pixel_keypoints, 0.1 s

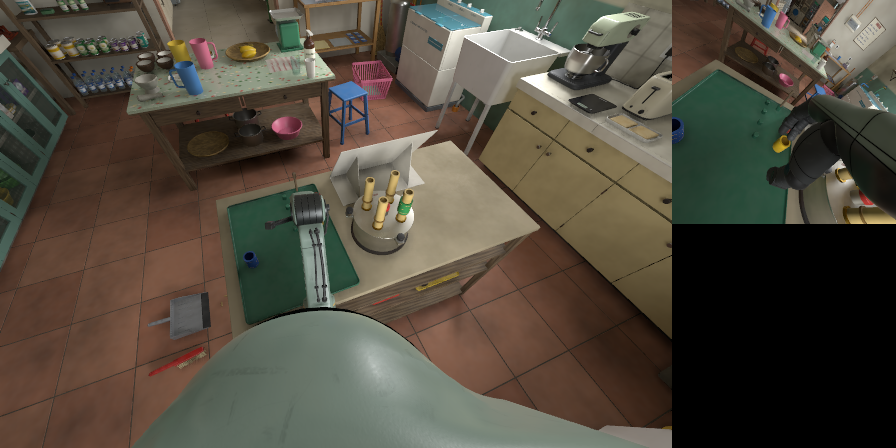R -111 -4 829, -3 55 83, -19 -82 54, 62, tips 19 16 149, 31 97 150, 8 97 150, -13 49 80. Base. Head -9 54. Camera 1653, 0 -59 -81

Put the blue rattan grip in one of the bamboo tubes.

R446474515454523511449490515t500500500i500500500r500500500 B500500500 E500500
